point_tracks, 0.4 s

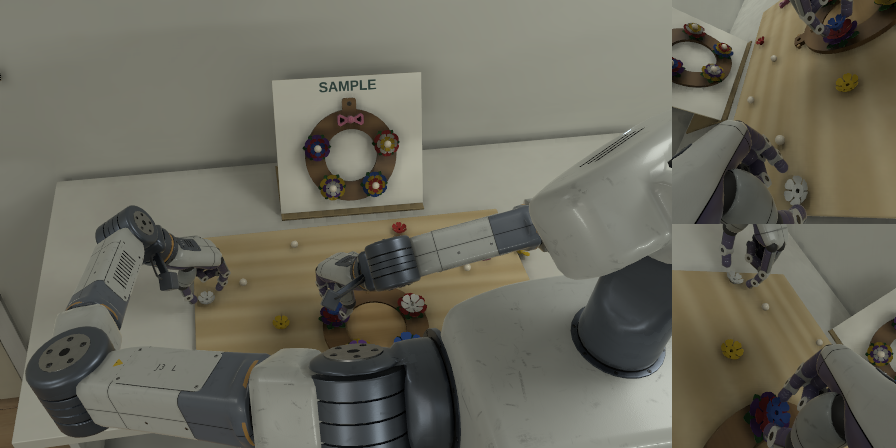R -2 142 1195, -3 70 71, -64 -56 53, 13, tips 15 27 125, 15 67 125, 7 43 71, -10 40 63, -22 40 57. L -234 121 1238, -2 70 71, -82 39 -42, 22, tips 15 -21 124, 15 -73 125, 6 -43 73, -10 -40 65, -21 -39 59. Base. Camera 1006, 3 -70 -71
0: (336.3, 259.1, 1.109)
1: (340.0, 311.0, 1.186)
2: (327.9, 299.1, 1.203)
3: (0.015, 0.027, 0.125)
4: (0.015, 0.067, 0.125)
5: (0.007, 0.043, 0.071)
6: (-0.010, 0.040, 0.063)
7: (-0.022, 0.040, 0.057)
10: (197.2, 245.0, 1.153)
11: (194.4, 295.6, 1.229)
12: (215.4, 285.5, 1.247)
13: (0.015, -0.021, 0.124)
14: (0.015, -0.073, 0.125)
15: (0.006, -0.043, 0.073)
16: (-0.010, -0.040, 0.065)
17: (-0.021, -0.039, 0.059)
base: (0.000, 0.000, 0.000)

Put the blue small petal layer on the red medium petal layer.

0: (336.4, 260.5, 1.112)
1: (337.8, 309.9, 1.192)
2: (330.4, 302.7, 1.203)
3: (0.015, 0.032, 0.124)
4: (0.015, 0.062, 0.125)
5: (0.006, 0.043, 0.071)
7: (-0.021, 0.040, 0.057)
10: (198.0, 248.8, 1.159)
11: (194.7, 299.0, 1.235)
12: (216.5, 288.5, 1.254)
13: (0.015, -0.020, 0.124)
14: (0.015, -0.074, 0.125)
15: (0.006, -0.043, 0.074)
16: (-0.010, -0.040, 0.066)
17: (-0.021, -0.039, 0.060)
